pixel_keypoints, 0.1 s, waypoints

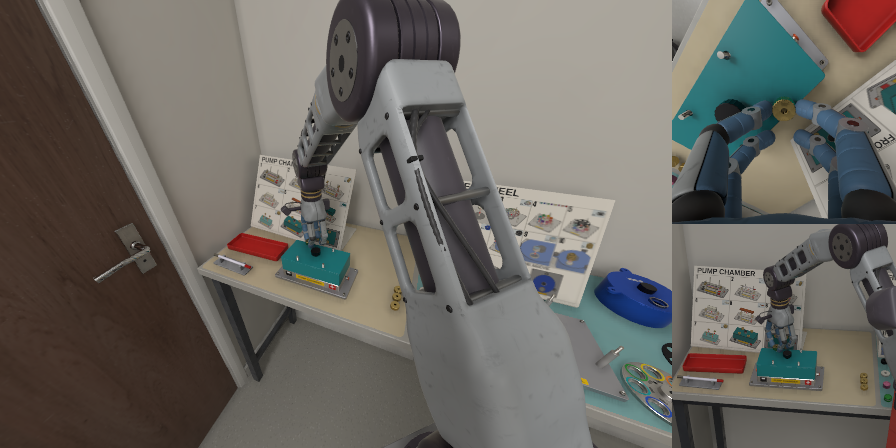R -70 49 735, 0 84 55, -38 -51 77, 22, tips 18 -19 147, 18 20 147, -18 18 146, -18 -18 146. Base. Head -18 33. Camera 541, 0 -84 -54

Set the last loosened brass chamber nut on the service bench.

R475473498479524507477518490t500512494i500482492m500485494r500514494 B500500500 E501500
